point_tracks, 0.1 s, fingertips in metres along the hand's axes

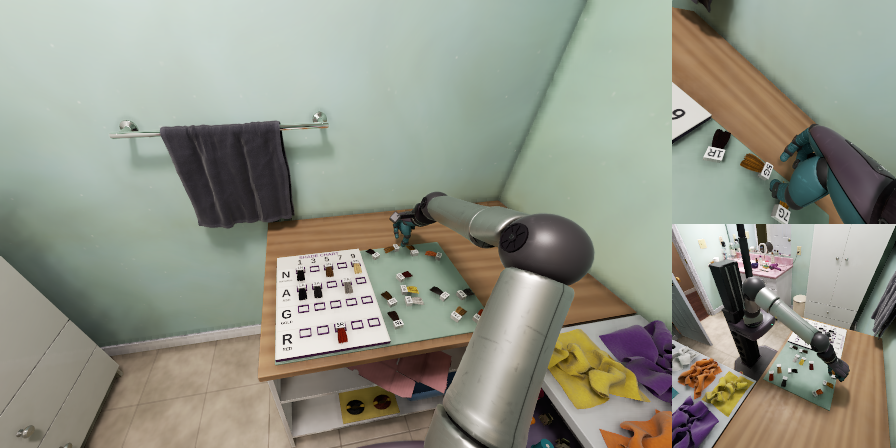R 221 52 898, 0 79 61, -27 -59 76, 16, tips 15 25 124, 15 69 125, 6 43 74, -10 40 66, -21 39 59. Base. Camera 640, 0 -79 -61
0: (404.7, 209.5, 0.825)
1: (401.5, 241.6, 0.884)
2: (396.7, 234.9, 0.912)
3 thumb: (0.015, 0.025, 0.124)
4 index: (0.015, 0.069, 0.125)
5 middle: (0.006, 0.043, 0.074)
6 ring: (-0.010, 0.040, 0.066)
7 little: (-0.021, 0.039, 0.059)
base: (0.000, 0.000, 0.000)

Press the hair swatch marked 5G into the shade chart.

0: (403.2, 211.5, 0.828)
1: (400.1, 243.3, 0.888)
2: (395.3, 236.6, 0.915)
7 little: (-0.021, 0.039, 0.058)
